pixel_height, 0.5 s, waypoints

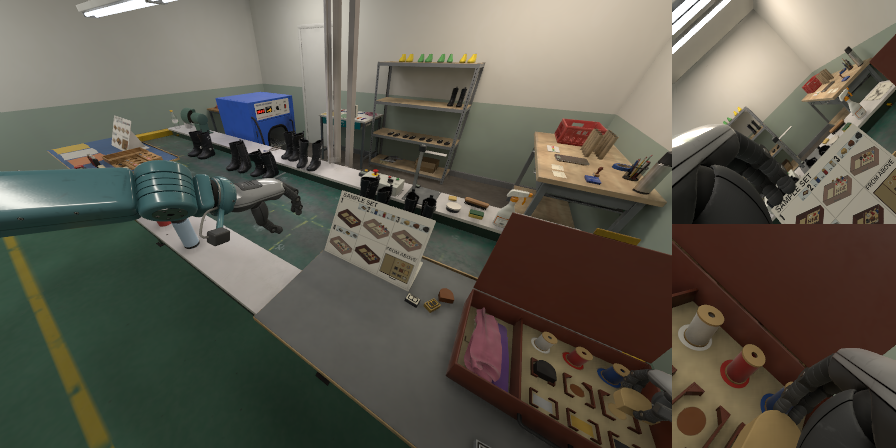R 695 639 168, 2 100 4, 56 -5 82, 48, tips 14 16 124, 21 78 126, 4 80 125. L -108 288 399, 28 91 31, -62 42 -66, 41, tips 15 -19 124, 21 -75 125, 4 -75 125. Base. Head 0 37. Camera 762, 0 60 80, 100 0 0

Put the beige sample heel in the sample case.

R633399105501498500486t502516497i499490499m500494499 L286218474500500499501t500498500i500501500m500500500 B500500500 E500500
